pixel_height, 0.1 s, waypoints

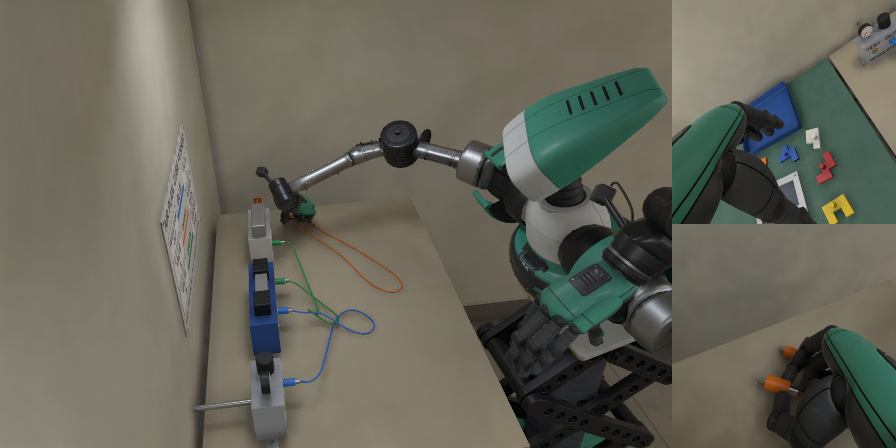R -156 925 1451, -31 91 28, 70 2 71, 3, tips 18 34 106, 18 59 108, 6 44 69, -10 40 61, -21 40 55. L 272 561 558, 0 100 0, 97 0 23, 96, tips 15 12 123, 21 -106 124, 4 -106 125, -13 -107 122, -28 -104 102. Base. Camera 939, -2 54 84, 100 3 0

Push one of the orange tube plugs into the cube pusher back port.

R292213037497485502497t500503499i501496498m500500497r500500498l500500498 L555345377 B500500500
